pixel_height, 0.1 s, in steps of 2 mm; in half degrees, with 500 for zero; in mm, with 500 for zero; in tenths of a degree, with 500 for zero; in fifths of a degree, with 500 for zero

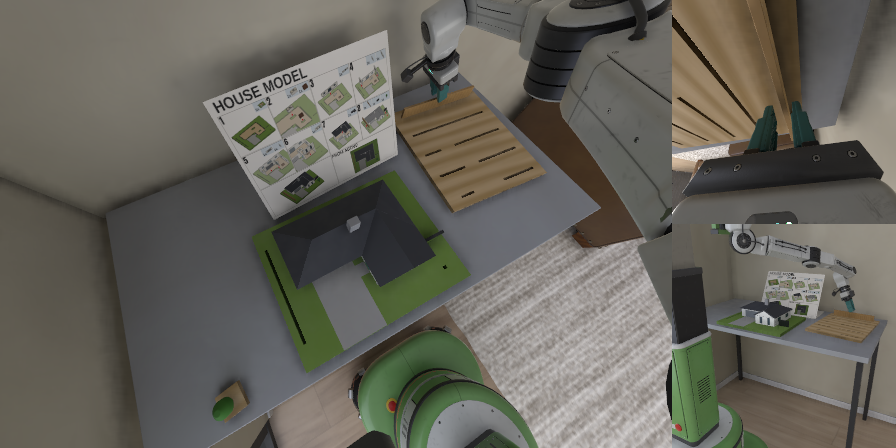R 320 501 632, 40 90 17, -39 0 92, 24. Base. Head -29 69. Camera 1349, 0 93 36, 100 0 0

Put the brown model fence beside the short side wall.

R439095416500500500500 B500500500 E500500
